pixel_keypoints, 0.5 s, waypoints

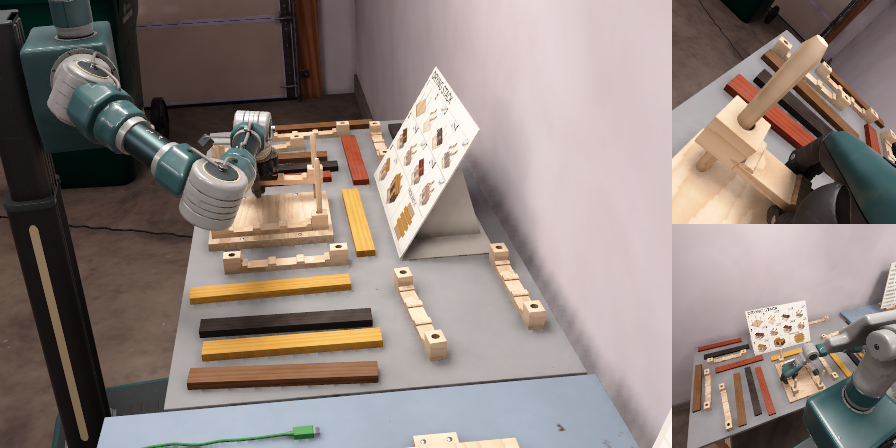R -175 -75 1810, 9 86 50, -10 -49 87, 5, tips 16 38 122, 23 57 124, 6 58 123, -10 42 54, -22 42 50. Base. Camera 796, -5 -89 -46

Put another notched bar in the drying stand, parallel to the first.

R417375502422457492422440508t499482502i501516502m501516502r500497512l501498506 B500500500
